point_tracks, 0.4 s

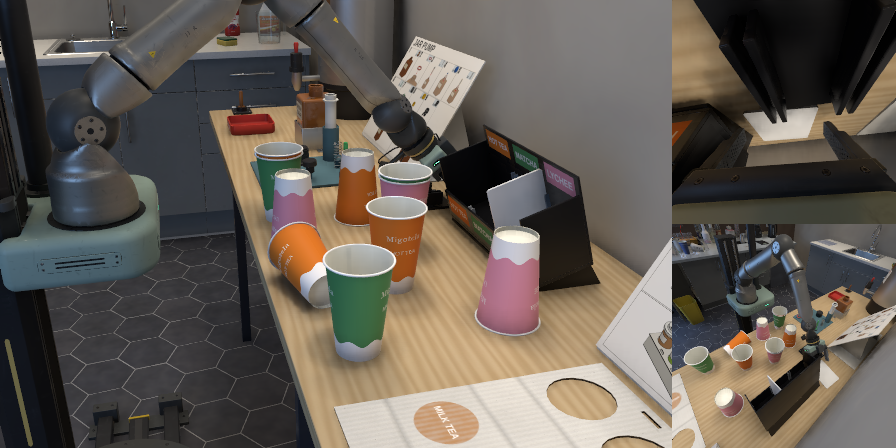R 257 -70 1368, 66 65 37, -13 -39 91, 105. Camera 502, 0 -92 -39
0: (424.2, 148.7, 1.324)
1: (469.7, 200.0, 1.311)
2: (451.4, 179.1, 1.425)

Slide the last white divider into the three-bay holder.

0: (424.4, 156.6, 1.329)
1: (469.7, 207.8, 1.316)
2: (451.5, 186.4, 1.431)
